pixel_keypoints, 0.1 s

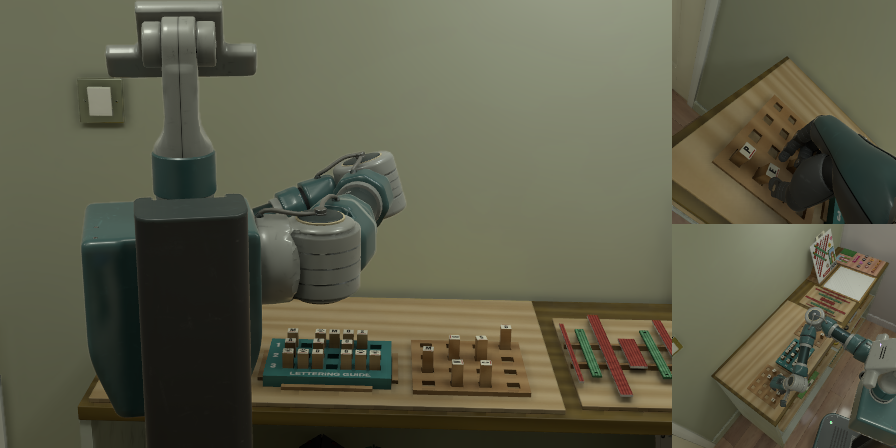R -271 195 1831, 0 95 32, -8 -32 94, 12, tips 15 28 124, 15 66 125, 7 44 74, -9 40 66, -21 39 59. Base. Camera 830, 0 -95 -31

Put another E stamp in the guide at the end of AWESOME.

R331591504335696504335686502t500503500i500496500m500500500r500500500l500500499 B500500500
